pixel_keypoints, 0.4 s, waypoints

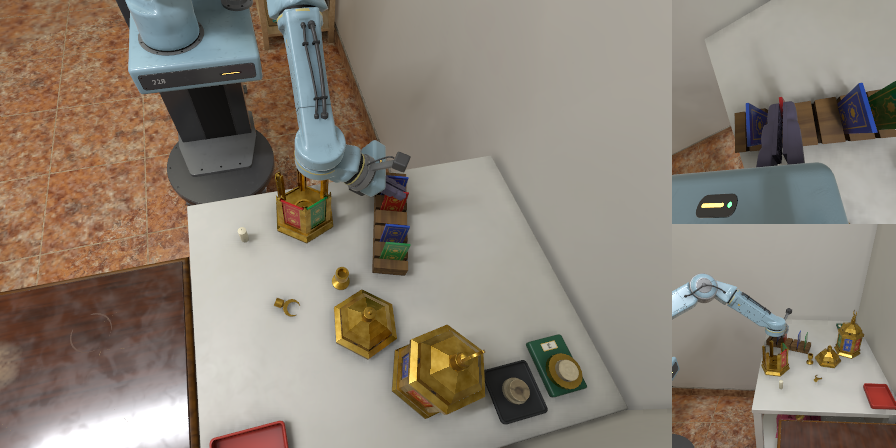R 125 -63 732, 80 33 50, -7 88 -47, 2. Camera 707, 5 -48 -88

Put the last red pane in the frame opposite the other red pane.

R514381424563419428563430431
